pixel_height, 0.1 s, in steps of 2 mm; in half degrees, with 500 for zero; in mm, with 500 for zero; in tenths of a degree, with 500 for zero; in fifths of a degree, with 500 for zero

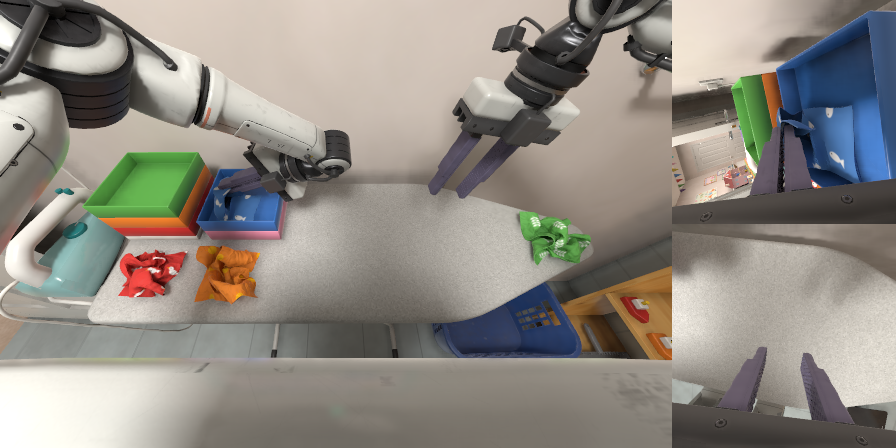R 206 295 287, -17 99 0, 99 17 0, 45. L -238 355 351, -90 42 11, 42 91 -5, 3. Base. Head 0 55. Camera 1345, 0 82 57, 100 0 0

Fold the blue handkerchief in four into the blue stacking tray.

R448187525 L231189492500501497497 B500500500 E500500
